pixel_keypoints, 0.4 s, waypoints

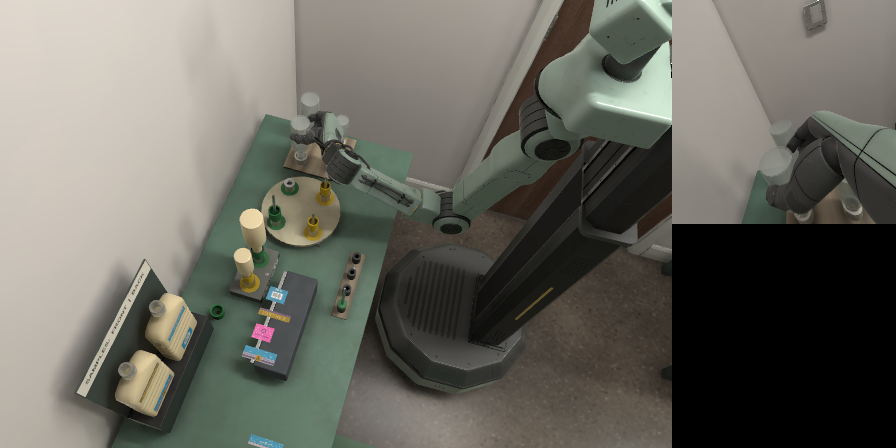R -96 -272 1486, -73 -12 67, 51 -75 42, 31, tips 20 21 148, 20 89 150, 8 52 82, -14 49 73. Base. Camera 1361, 5 -47 -88

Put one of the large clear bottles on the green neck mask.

R496342466461350469467337466t501522496i503480496m500500496r500502496 B500500500
